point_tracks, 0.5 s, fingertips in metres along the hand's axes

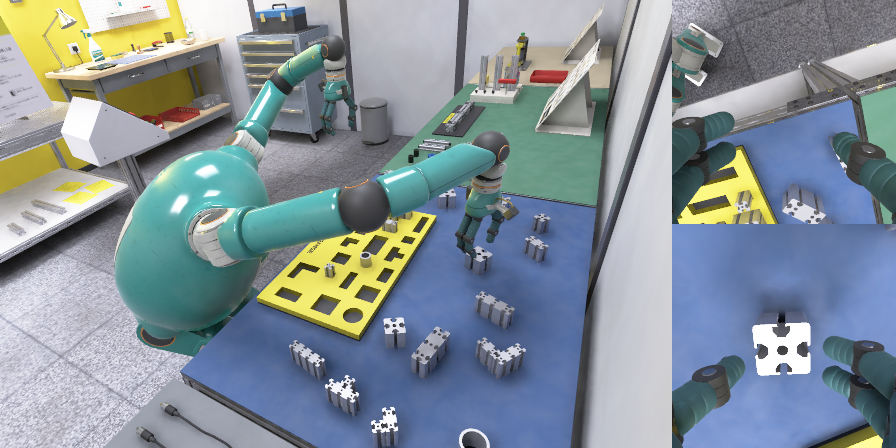R 334 45 934, 11 83 54, -84 37 -40, 53, tips 0 -36 146, 12 34 147, -12 35 147. L 15 -313 1291, 10 83 54, 77 -41 48, 67, tips 0 43 145, 12 -41 147, -12 -41 147. Base. Camera 655, -11 -83 -55
0: (483.7, 197.4, 0.868)
1: (489.7, 236.1, 0.948)
2: (467.9, 248.5, 0.919)
3 thumb: (0.000, -0.036, 0.146)
4 index: (0.012, 0.034, 0.147)
5 middle: (-0.012, 0.035, 0.147)
10: (336.1, 87.4, 1.226)
11: (350.0, 121.6, 1.312)
12: (329.3, 129.4, 1.270)
13 thumb: (0.000, 0.043, 0.145)
14 index: (0.012, -0.041, 0.147)
15 middle: (-0.012, -0.041, 0.147)
base: (0.000, 0.000, 0.000)

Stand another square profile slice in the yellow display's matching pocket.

0: (482.5, 210.7, 0.887)
1: (488.5, 247.7, 0.967)
2: (467.0, 260.2, 0.937)
4 index: (0.012, 0.035, 0.147)
10: (336.2, 87.4, 1.225)
11: (350.1, 121.5, 1.312)
12: (329.2, 129.4, 1.269)
14 index: (0.012, -0.042, 0.147)
15 middle: (-0.012, -0.042, 0.147)
